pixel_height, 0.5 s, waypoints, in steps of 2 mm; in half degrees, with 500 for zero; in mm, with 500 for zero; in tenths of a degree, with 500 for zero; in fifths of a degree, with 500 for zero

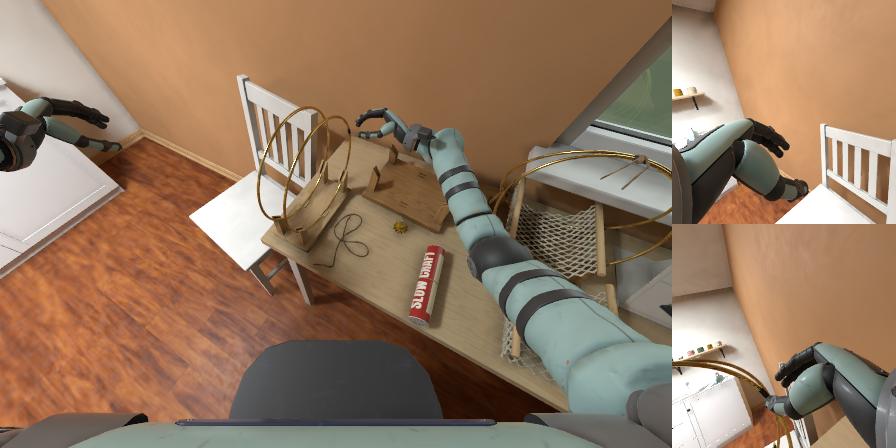R 65 369 527, -97 22 -7, -13 -29 95, 21, tips 12 22 104, 17 56 105, 4 56 106. L -387 251 345, 36 75 55, 56 30 -77, 44, tips 12 -11 105, 18 -68 105, 3 -67 106. Base. Head 0 50. Camera 1357, 0 84 54, 100 0 0

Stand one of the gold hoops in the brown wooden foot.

R350129491500500501501t500500500i500500500m499501500 L105132553500500500501t501501500i500500501m500501500 B500500500
